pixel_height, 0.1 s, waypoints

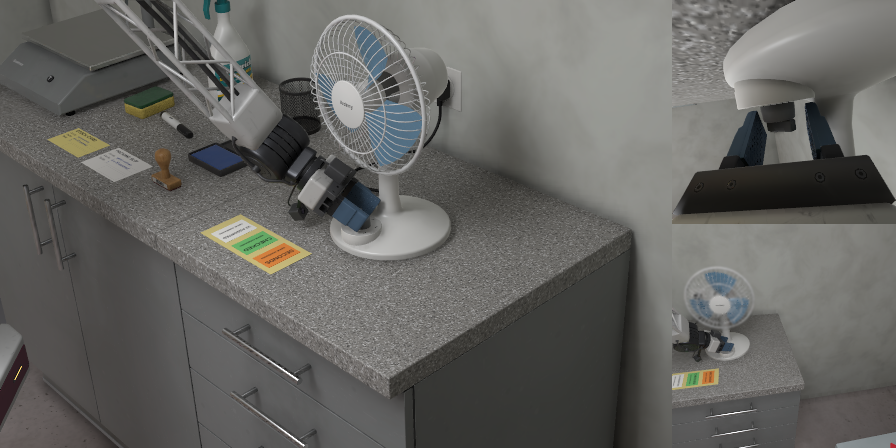R -4 925 1652, 78 55 -31, 38 0 93, 46. Camera 987, -3 50 87, 100 5 0

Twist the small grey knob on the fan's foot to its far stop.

R361210063500499499500
